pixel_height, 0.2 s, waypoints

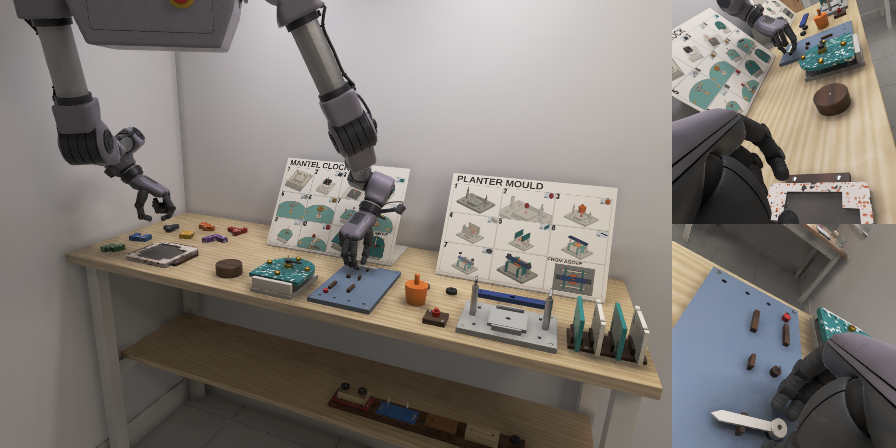R 73 476 1238, 1 100 0, -69 0 -72, 25, tips 15 27 124, 22 67 126, 5 67 125, -11 40 66, -27 37 59. L -508 396 1323, 6 99 -14, -99 4 -12, 14, tips 15 -26 109, 23 -67 110, 5 -43 74, -11 -40 66, -27 -38 59. Base. Camera 511, 1 28 96, 100 -2 0

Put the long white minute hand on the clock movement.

R357262032500500500501t500501500i500500500m500500500r500500500l500500500 L156220115500500500501t500500500i500500500m500500500r500500499l500500500 B500500500
